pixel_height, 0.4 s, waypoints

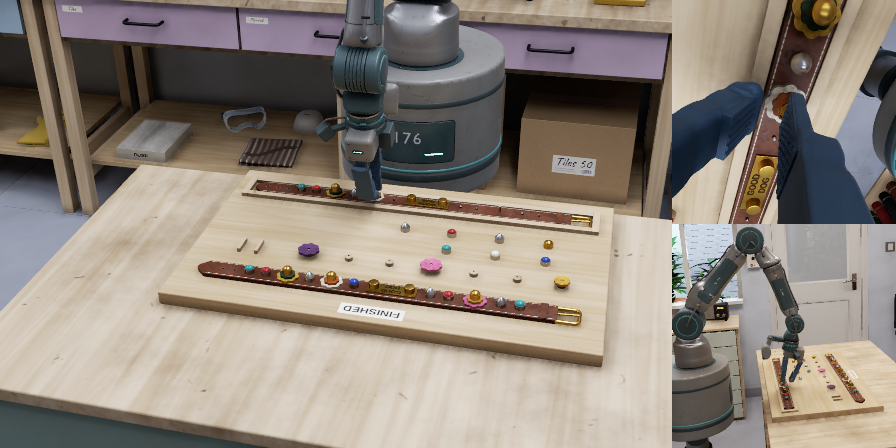R 36 827 1505, 6 97 21, 27 -22 94, 17. Camera 888, -2 51 86, 100 3 0

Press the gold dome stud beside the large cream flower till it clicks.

R373178067493500502522
